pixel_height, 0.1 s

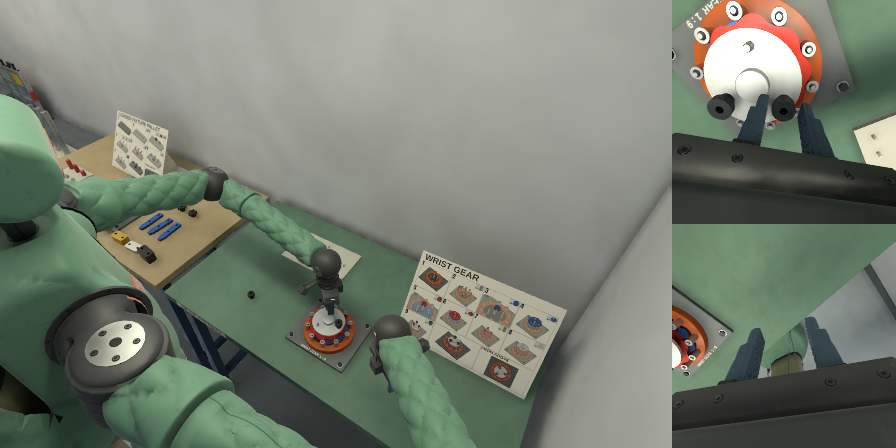R 103 976 483, 0 100 0, 41 0 -91, 48. L -51 1060 774, 0 100 0, -23 0 97, 34. Base. Camera 1159, -2 67 74, 100 3 0

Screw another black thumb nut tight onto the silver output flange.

R385377182500500500500 L328305098500447500500 B500500500
